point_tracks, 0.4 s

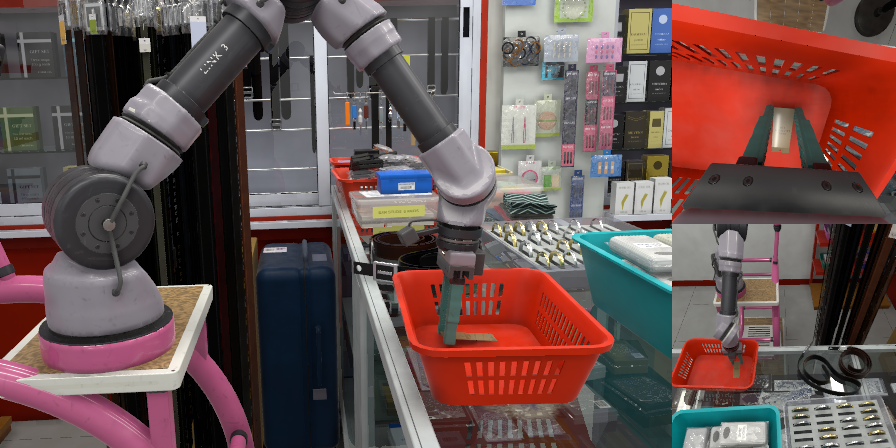R 174 169 1072, -8 97 21, -7 -21 97, 30. Camera 419, -2 -98 -22
0: (454.8, 257.0, 1.047)
1: (449.5, 336.6, 1.048)
2: (442.4, 324.9, 1.096)

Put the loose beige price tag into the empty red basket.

0: (454.9, 257.5, 1.046)
1: (450.7, 338.9, 1.040)
2: (441.5, 324.0, 1.102)
